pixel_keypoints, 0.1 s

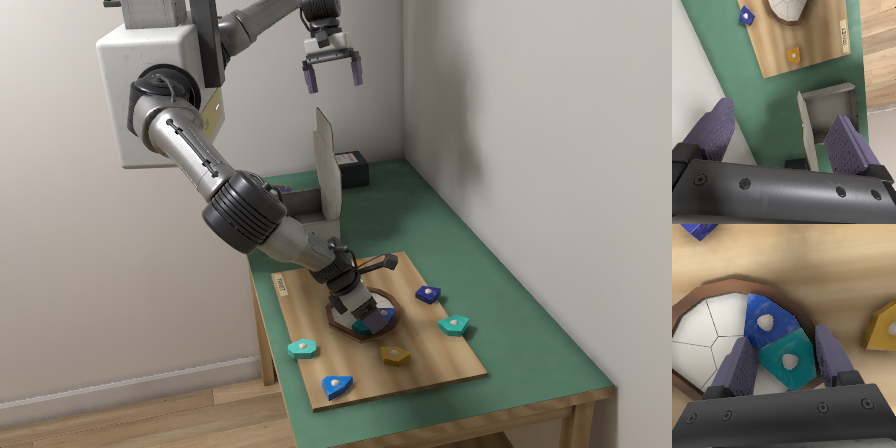R 74 189 1459, 52 68 51, 30 41 -86, 61. L -2 -309 1548, 18 96 21, -95 11 31, 94. Base. Camera 877, -5 -89 -45

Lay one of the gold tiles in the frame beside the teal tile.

R504576498526614502541649495 L489207500 B500500500
